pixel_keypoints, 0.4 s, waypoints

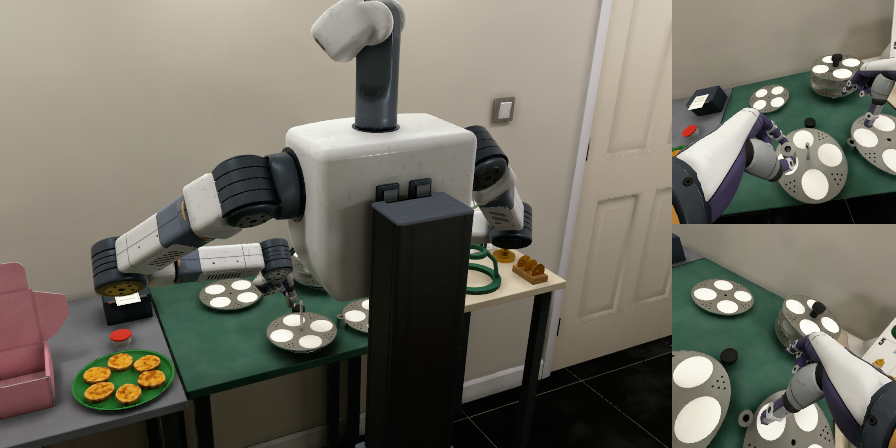R 6 153 1753, -24 93 28, -41 -36 84, 70, tips 15 -12 123, 15 101 125, 6 44 74, -10 40 66, -22 39 59. L -115 174 1570, 34 74 59, 59 32 -74, 8, tips 15 -30 124, 15 -62 125, 6 -45 63, -10 -41 57, -22 -41 51. Base. Camera 937, 1 -92 -39

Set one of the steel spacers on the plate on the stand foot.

R512522500509594498493571502t500501500i500504498m500500499r500500500l500500499 L445542519465596519461591516t501487496i502511496m500500500r499499499l500499499 B500500500
